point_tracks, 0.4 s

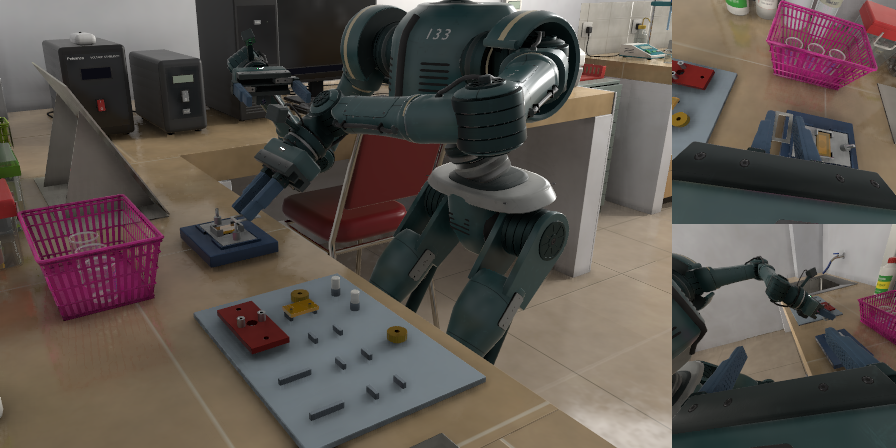R -113 -246 1218, 42 50 -76, -90 14 -41, 110. L -141 -24 975, -66 74 -15, -52 -30 80, 25. Base. Camera 421, -1 -93 -36
0: (256.8, 76.6, 1.308)
1: (307.5, 95.0, 1.244)
2: (244.6, 98.8, 1.191)
10: (296.0, 151.9, 0.993)
11: (238.9, 203.4, 0.993)
12: (250.8, 211.7, 0.957)
base: (0.000, 0.000, 0.000)

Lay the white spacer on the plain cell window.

0: (256.8, 76.3, 1.308)
1: (307.5, 94.7, 1.244)
2: (244.6, 98.4, 1.191)
10: (276.2, 149.1, 1.062)
11: (222.9, 197.4, 1.061)
12: (232.7, 204.4, 1.027)
